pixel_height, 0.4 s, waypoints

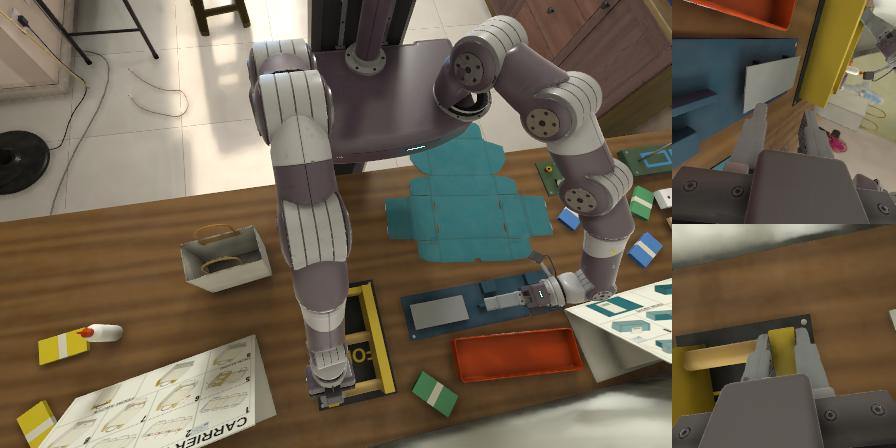R 56 828 -131, 11 86 -50, -98 1 -20, 24. L 451 812 75, -86 49 -16, -48 -87 -11, 34. Base. Camera 907, 7 94 32, 100 -8 0

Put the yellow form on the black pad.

R332395079500500500526 L490303094 B500500500
